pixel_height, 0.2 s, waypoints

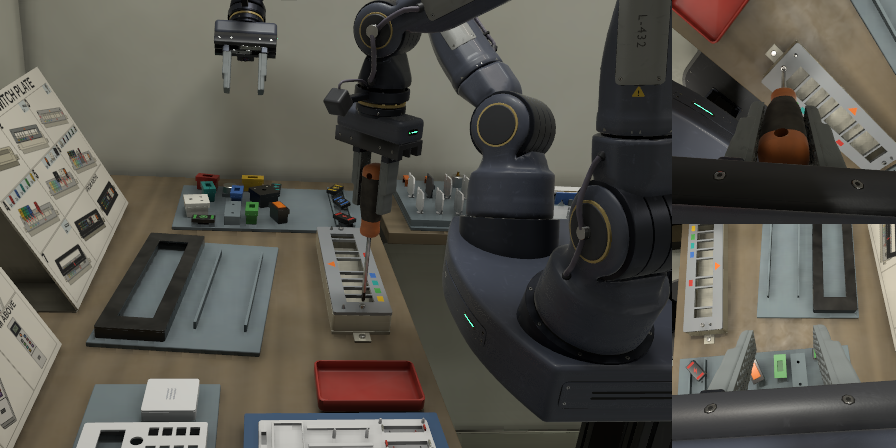R -145 264 1240, 6 75 -66, -100 0 -9, 49. L 72 327 875, 0 100 0, -70 0 72, 33. Base. Camera 529, 3 38 92, 100 -7 0

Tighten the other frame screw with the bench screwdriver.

R243085265 L371199203501446500467
